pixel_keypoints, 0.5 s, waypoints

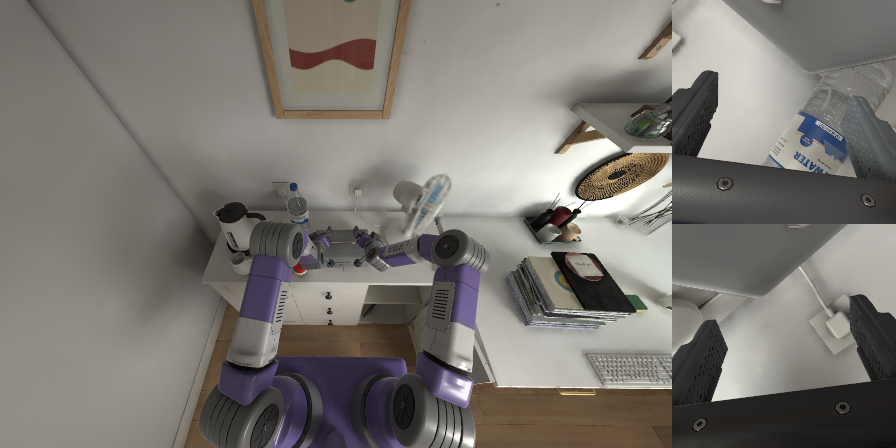R 130 46 1000, -8 -33 94, -87 -44 -23, 94. L -70 48 997, 5 -34 94, -86 45 21, 94. Camera 1744, 0 -62 -78

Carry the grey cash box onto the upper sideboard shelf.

R534536522 L479537522473528519494511519
